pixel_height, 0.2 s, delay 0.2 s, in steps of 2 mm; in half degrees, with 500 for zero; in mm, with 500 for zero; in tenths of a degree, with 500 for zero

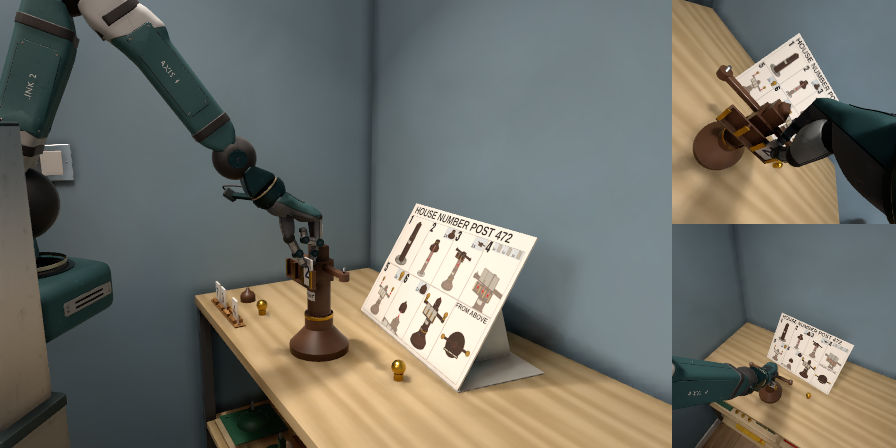R -56 252 931, 15 98 -9, 86 -8 51, 0, tips 15 38 125, 16 57 126, 6 45 63. Base. Camera 1278, 0 19 98, 100 0 0

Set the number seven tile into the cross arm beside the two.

R306258513500500500507t500492500i500506500m500499506 B500500500
